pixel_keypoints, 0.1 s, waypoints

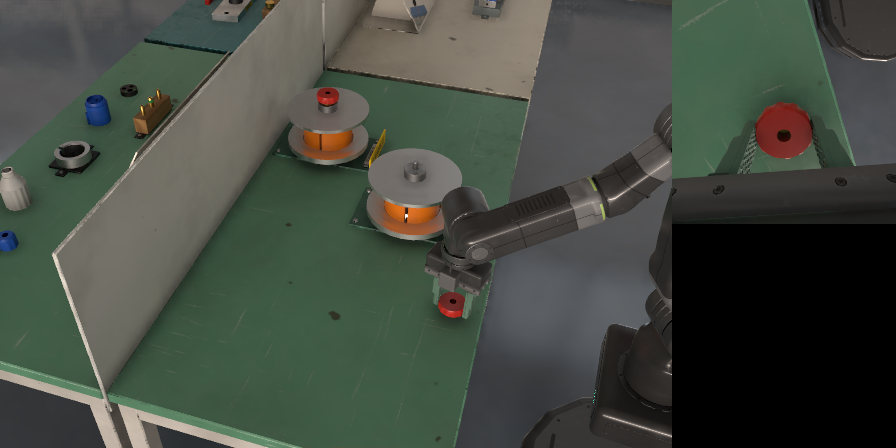R 222 152 1353, 0 76 66, 82 37 -43, 51. Base. Camera 1033, 0 -76 -66

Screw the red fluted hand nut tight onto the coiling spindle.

R621479479597547475630559486 B500499500
